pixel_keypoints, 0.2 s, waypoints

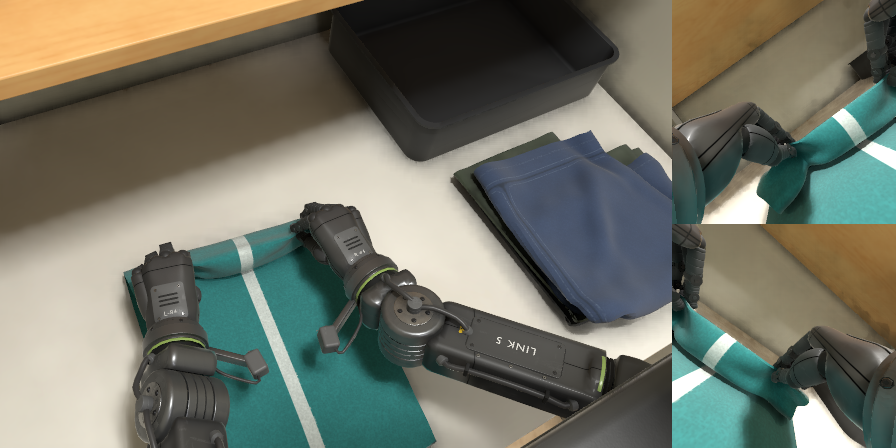R -44 8 802, -50 -9 86, -26 -94 -24, 0, tips 13 33 105, 18 44 106, 3 43 106, -10 39 103, -23 39 92. L -184 49 755, -20 -18 96, 16 96 21, 0, tips 14 -33 105, 19 -45 106, 3 -43 106, -11 -39 102, -23 -40 92. Base. Camera 737, 13 -53 -84

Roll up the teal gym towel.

R524552479476546483471519481t507544470i497474485m502485491r500500500l500500500 L347637478352599481349576481t506460472i495528485m501514492r500500500l500500500 B500500500
